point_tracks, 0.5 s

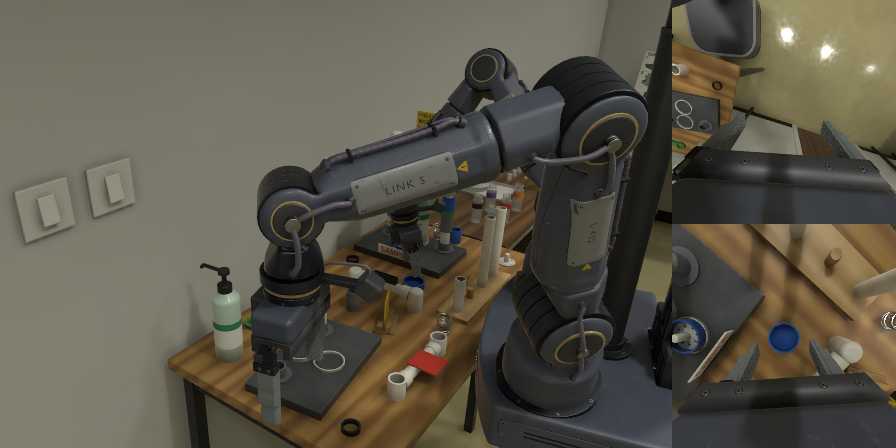R 190 100 1492, 19 88 44, 16 42 -90, 72. L -49 183 704, -1 90 43, -36 39 -84, 110. Base. Camera 791, 1 -90 -43
0: (404.5, 220.8, 1.439)
1: (406.2, 254.5, 1.533)
2: (416.1, 272.0, 1.451)
10: (291.5, 291.4, 0.653)
11: (268.2, 415.1, 0.649)
12: (315.1, 347.1, 0.759)
base: (0.000, 0.000, 0.000)

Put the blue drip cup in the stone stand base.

0: (404.3, 222.6, 1.440)
1: (406.3, 256.0, 1.534)
2: (416.2, 273.7, 1.452)
10: (291.3, 291.9, 0.652)
11: (268.0, 415.6, 0.649)
12: (314.9, 347.6, 0.758)
